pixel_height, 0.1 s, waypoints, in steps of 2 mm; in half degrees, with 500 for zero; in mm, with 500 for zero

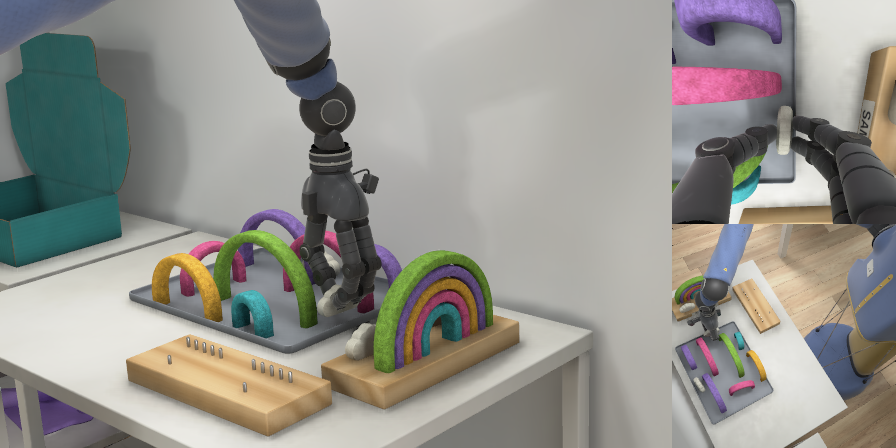R -27 531 1516, 0 100 1, 65 0 -76, 15, tips 0 -19 176, 15 19 178, -15 19 178. Camera 1389, -2 27 96, 100 6 0

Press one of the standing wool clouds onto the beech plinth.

R330255457500522500485t500504499i500497499m500497499
